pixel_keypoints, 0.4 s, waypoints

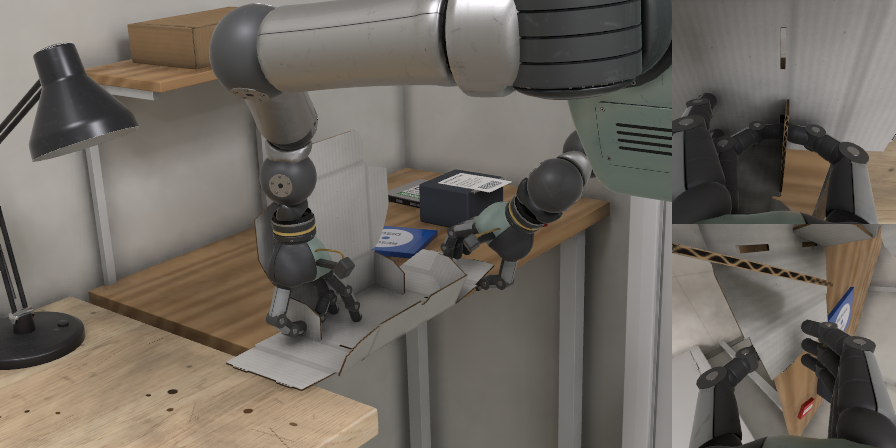R 212 67 1614, -41 52 75, -55 -80 25, 41, tips 0 -31 145, 23 28 146, 0 28 147, -23 28 147. L -42 153 1457, 9 93 36, -68 32 -66, 0, tips 0 10 127, 23 -81 144, 0 -5 130, -23 -81 144. Base. Camera 616, -6 -95 -32

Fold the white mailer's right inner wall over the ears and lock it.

R668470494640556493613520487t500501500i500501500m500499500r500500500 L462553503466673502475665502t500485491i500503501m500525481r500503501
